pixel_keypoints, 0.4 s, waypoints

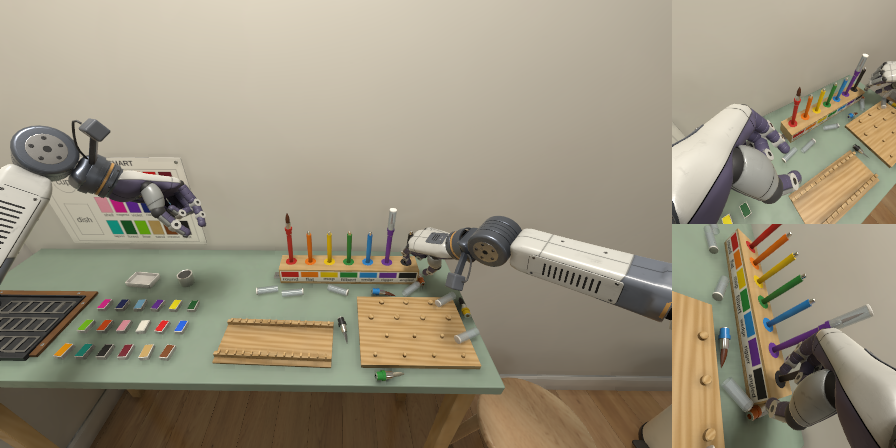R 201 103 698, 4 59 81, -77 -50 40, 19, tips 15 23 124, 15 71 125, 6 44 74, -10 41 66, -21 39 60. L -273 2 538, 56 80 21, -32 44 -84, 13, tips 15 -27 124, 15 -66 126, 6 -43 74, -10 -40 66, -21 -39 60. Base. Camera 557, 0 -84 -55

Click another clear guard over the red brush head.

R581547517587580522568571522t500500500i500499500m500499500r500500500l500500500 L312421500349507496364494505t500501500i500500500m500500500r500500500l500500500 B500500500
